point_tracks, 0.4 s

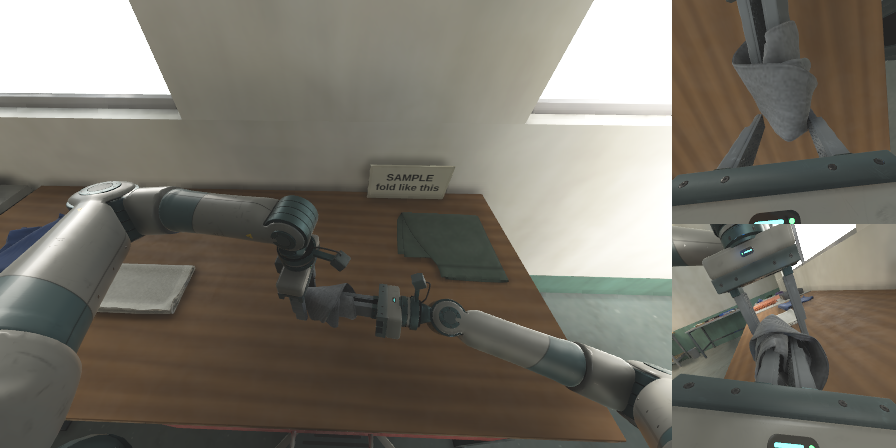R -24 172 569, -98 -9 18, 20 -27 94, 12. L -69 179 587, 0 70 72, -19 70 -68, 66. Base. Head 2 46. Camera 1446, 0 -69 -72
0: (377.4, 306.4, 0.547)
1: (322.6, 302.5, 0.554)
2: (326.0, 294.6, 0.584)
10: (300.2, 270.3, 0.501)
11: (300.2, 316.3, 0.558)
12: (310.3, 283.0, 0.616)
base: (0.000, 0.000, 0.000)
head: (0.035, 0.803)

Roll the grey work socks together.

0: (377.4, 306.4, 0.547)
1: (322.6, 302.4, 0.554)
2: (326.0, 294.6, 0.584)
10: (300.1, 270.4, 0.501)
11: (300.2, 316.3, 0.558)
12: (310.2, 283.0, 0.616)
head: (0.038, 0.804)
